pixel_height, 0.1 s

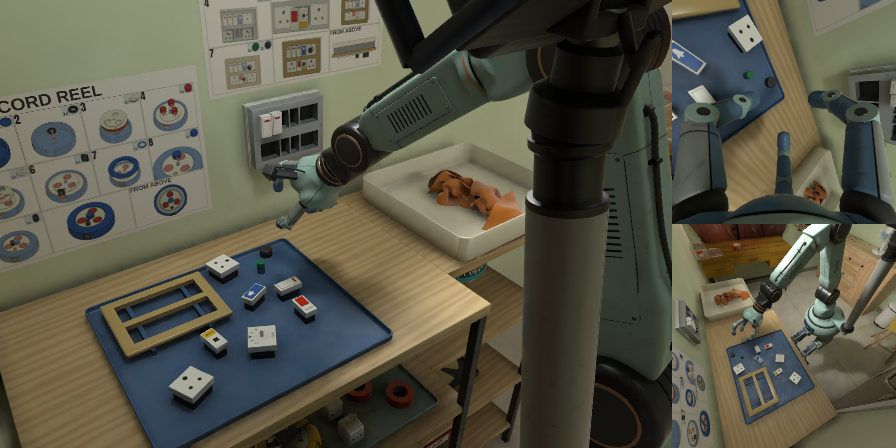R -75 504 878, -48 72 50, 34 -38 86, 62, tips 0 -39 146, 34 20 146, -34 19 147. Base. Camera 663, 1 53 85, 100 -1 0

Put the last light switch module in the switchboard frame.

R285233118475511484499t500499500i499500500m501500500 B500500500
